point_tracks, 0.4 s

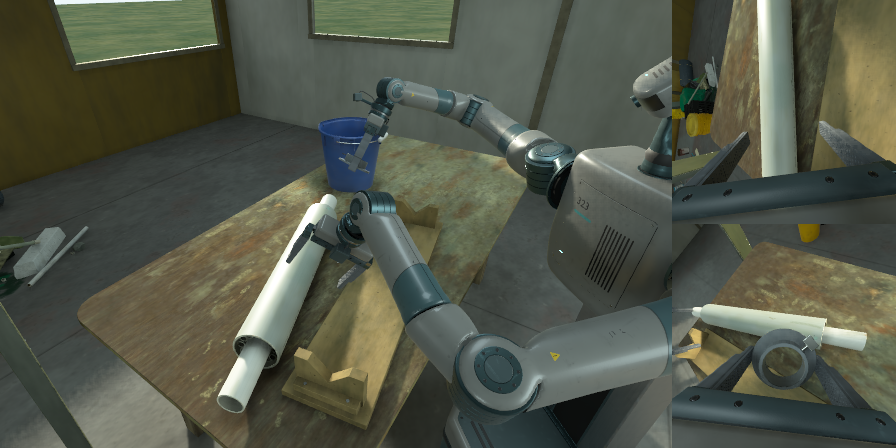R 55 -183 1194, -44 88 18, 6 -17 98, 107. L -46 110 893, -45 53 72, 87 46 20, 128. Camera 767, -1 -85 -53
0: (369.4, 130.8, 1.173)
1: (352.1, 166.0, 1.132)
2: (352.6, 165.2, 1.257)
10: (338.4, 244.6, 0.806)
11: (342.4, 282.4, 0.908)
12: (288.1, 255.3, 0.879)

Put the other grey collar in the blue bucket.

0: (367.9, 116.8, 1.232)
1: (344.6, 150.1, 1.233)
2: (355.4, 146.0, 1.337)
10: (311.3, 266.2, 0.796)
11: (315.8, 313.2, 0.873)
12: (260.5, 281.5, 0.857)
